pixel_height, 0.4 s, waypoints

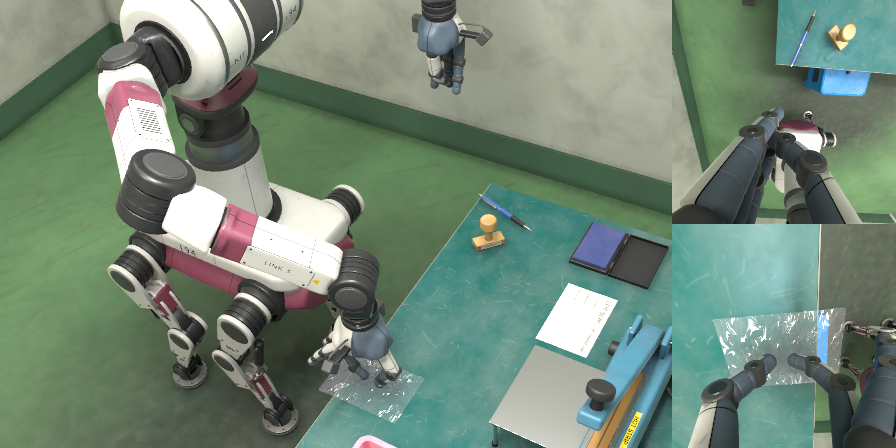R -92 1248 934, 0 100 0, -84 1 54, 12, tips 0 -18 143, 23 98 133, 0 12 144, -23 98 133. L 76 1025 1419, 0 100 0, -54 0 -84, 0, tips 0 -14 142, 23 -9 156, 0 -26 158, -23 -9 156. Camera 1268, -8 69 72, 99 12 0

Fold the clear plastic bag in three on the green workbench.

R350366033488500482513t500496502i500504496m500509503r500504496 L441081243500500500500t500482485i500500500m500510499r500500500
